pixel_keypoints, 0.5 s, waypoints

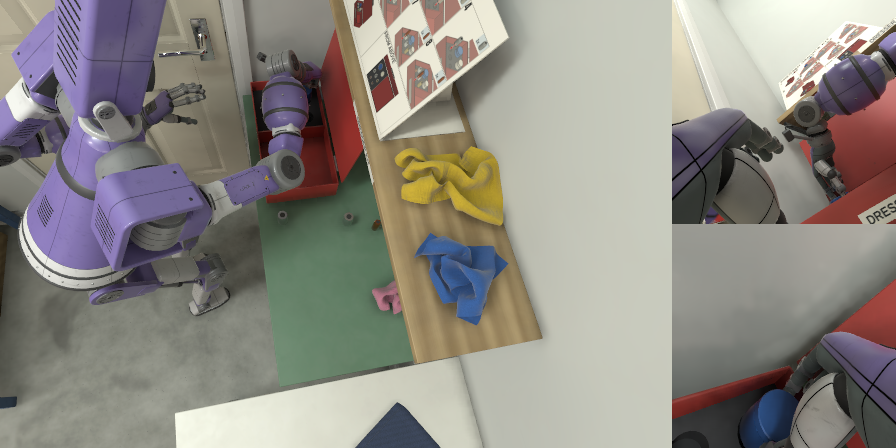R -98 -416 1258, -10 35 93, 67 -67 33, 29, tips 16 17 124, 16 76 126, 6 45 62, -10 43 56. L -400 -331 1169, 82 -14 55, -45 43 78, 96, tips 15 12 123, 21 -106 124, 4 -106 125, -13 -107 122. Base. Camera 1113, 11 -35 -93

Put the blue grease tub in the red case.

R469261507464306509471297505t501515498i501485498m500500500r500500500 L317326500t500500500i500500500m500500500 B500500500
